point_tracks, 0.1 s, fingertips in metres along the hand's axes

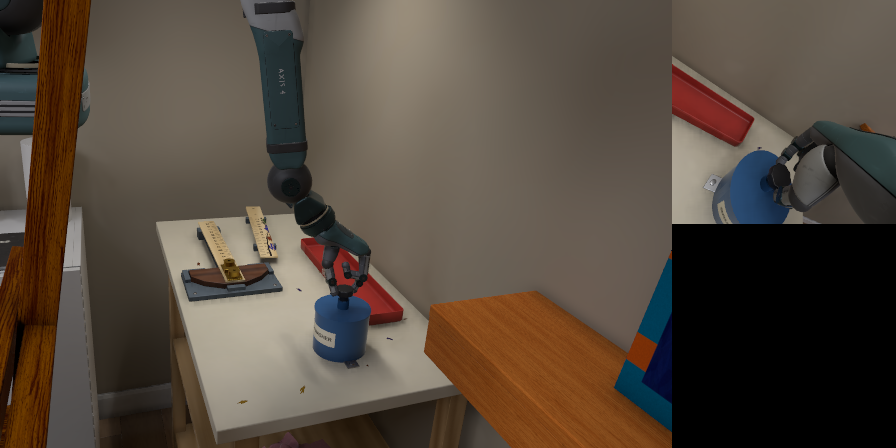R 16 117 1070, -8 93 35, 99 3 15, 13, tips 3 27 123, 19 66 125, 6 44 71. Camera 618, 8 -93 -36
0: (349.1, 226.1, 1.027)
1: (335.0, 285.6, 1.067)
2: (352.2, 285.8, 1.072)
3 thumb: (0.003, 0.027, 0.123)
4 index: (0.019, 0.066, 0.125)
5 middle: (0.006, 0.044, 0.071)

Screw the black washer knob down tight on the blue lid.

0: (349.3, 226.6, 1.023)
1: (334.5, 286.2, 1.063)
2: (352.7, 286.5, 1.068)
3 thumb: (0.017, 0.023, 0.124)
4 index: (0.015, 0.070, 0.125)
